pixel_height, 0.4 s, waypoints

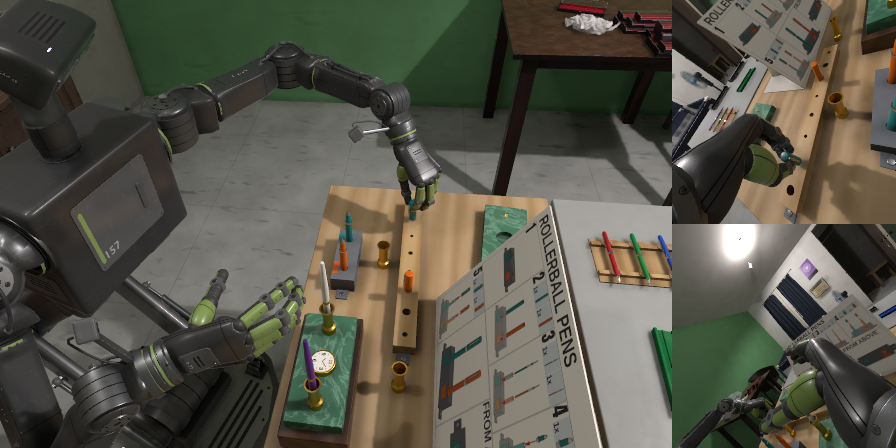R -133 512 424, 41 0 91, 89 -24 -40, 96, tips 15 -12 123, 21 106 124, 4 106 125, -13 107 122, -28 104 102. L 130 726 807, -1 100 0, -58 0 81, 8, tips 15 -34 124, 24 -57 126, 6 -58 125, -10 -40 64, -21 -39 58. Camera 801, -3 69 72, 100 5 0

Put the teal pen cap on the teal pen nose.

R254281289500500500500 L412200081500500500492t501489497i499506498m500505498r500500496l501500496
